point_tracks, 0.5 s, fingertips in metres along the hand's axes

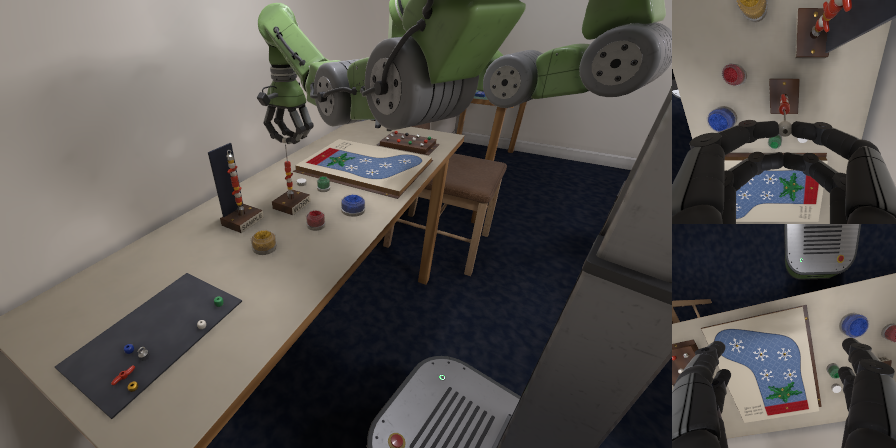R 174 -287 947, 2 83 55, -67 42 -61, 126, tips 18 -74 147, 18 74 147, -18 74 147, -18 -74 147. L -116 -210 890, 2 83 55, -84 -29 46, 9, tips 18 13 131, 18 -12 130, -18 -6 130, -18 6 130. Base. Camera 495, -2 -83 -55
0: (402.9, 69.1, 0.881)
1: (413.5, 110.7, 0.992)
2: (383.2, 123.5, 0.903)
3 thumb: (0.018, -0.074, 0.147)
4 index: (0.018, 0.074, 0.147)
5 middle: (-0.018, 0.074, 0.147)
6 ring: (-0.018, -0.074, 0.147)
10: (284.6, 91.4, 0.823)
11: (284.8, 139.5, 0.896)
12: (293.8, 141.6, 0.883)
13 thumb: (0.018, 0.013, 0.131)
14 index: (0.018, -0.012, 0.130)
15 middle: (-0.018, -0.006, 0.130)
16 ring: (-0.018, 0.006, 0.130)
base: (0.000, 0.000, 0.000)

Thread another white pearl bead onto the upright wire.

0: (403.0, 69.1, 0.881)
1: (413.6, 110.7, 0.991)
2: (383.3, 123.5, 0.902)
10: (284.8, 94.6, 0.827)
11: (286.4, 142.6, 0.898)
12: (292.5, 144.0, 0.888)
13 thumb: (0.018, 0.009, 0.129)
14 index: (0.018, -0.006, 0.128)
15 middle: (-0.018, -0.002, 0.127)
16 ring: (-0.018, 0.001, 0.127)
